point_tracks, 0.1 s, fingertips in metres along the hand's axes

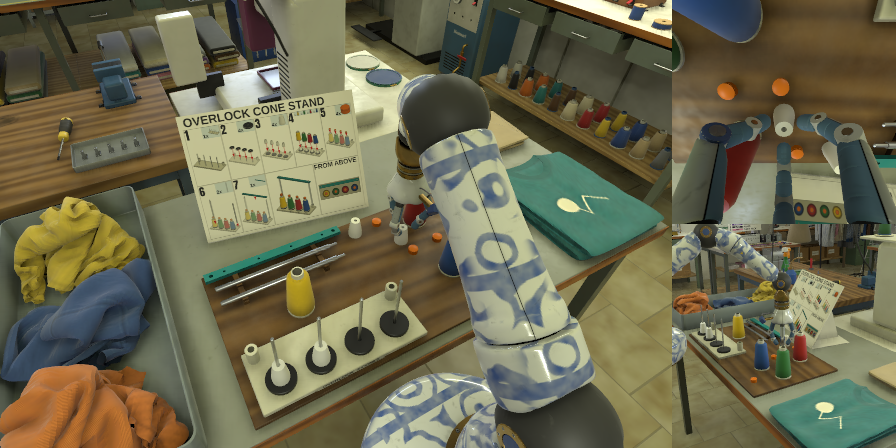R 157 -1 950, 1 72 69, -100 -2 4, 35, tips 0 -26 147, 22 13 146, -22 13 146. Base. Camera 732, -1 -72 -70
0: (408.3, 181.8, 0.867)
1: (414.4, 222.9, 0.949)
2: (390.6, 222.4, 0.951)
3 thumb: (0.000, -0.026, 0.147)
4 index: (0.022, 0.013, 0.146)
5 middle: (-0.022, 0.013, 0.146)
base: (0.000, 0.000, 0.000)

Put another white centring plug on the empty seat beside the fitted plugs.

0: (408.2, 185.6, 0.874)
1: (414.3, 226.0, 0.956)
2: (390.7, 225.5, 0.959)
5 middle: (-0.021, 0.012, 0.146)
